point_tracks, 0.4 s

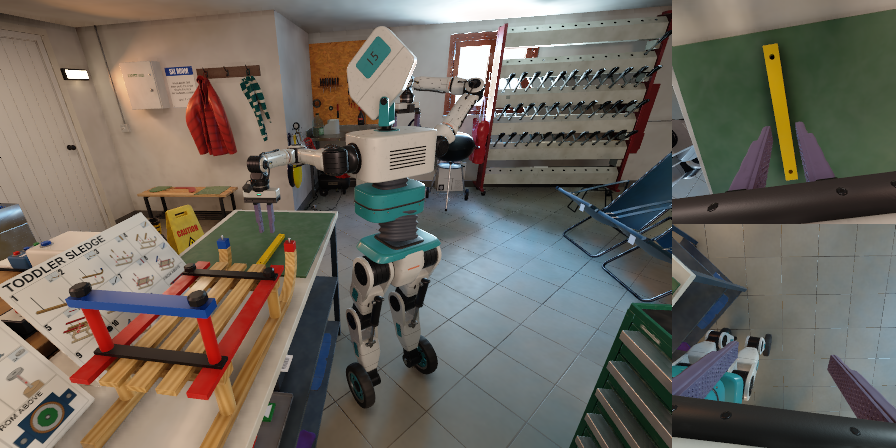R 352 -443 1561, 4 92 40, 89 -22 41, 128. L -273 21 1207, 4 92 40, -98 -3 17, 34. Base. Camera 602, -4 -92 -40
0: (405.1, 111.3, 1.513)
1: (392.3, 137.8, 1.531)
2: (415.3, 134.8, 1.591)
10: (261.7, 199.6, 1.159)
11: (259.5, 228.2, 1.211)
12: (272.4, 228.6, 1.202)
base: (0.000, 0.000, 0.000)

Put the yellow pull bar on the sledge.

0: (405.2, 111.3, 1.513)
1: (392.3, 137.8, 1.531)
2: (415.3, 134.8, 1.591)
10: (262.4, 200.0, 1.163)
11: (260.2, 228.5, 1.215)
12: (273.1, 228.8, 1.207)
